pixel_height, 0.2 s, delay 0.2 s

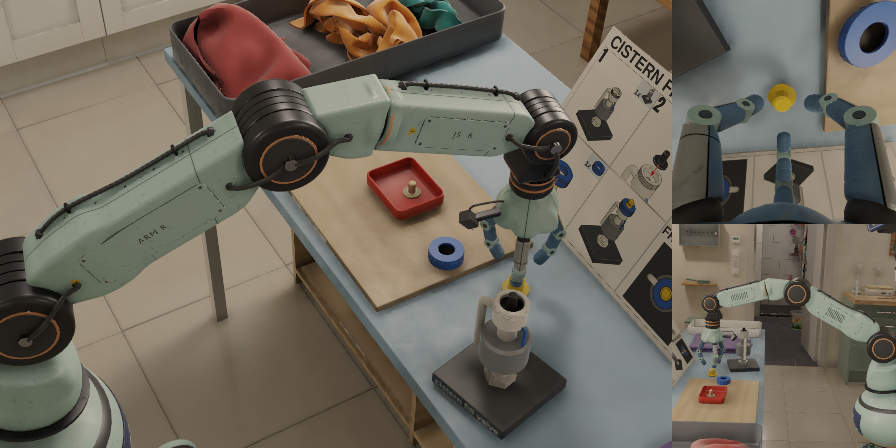R 254 1069 1014, 0 100 0, 19 0 98, 50, tips 0 -33 146, 29 17 147, -29 17 147. Base. Camera 1131, -1 70 72, 100 1 0

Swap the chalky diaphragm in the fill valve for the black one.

R516278029500500500485t500509500i494496500m508495500 B500500500
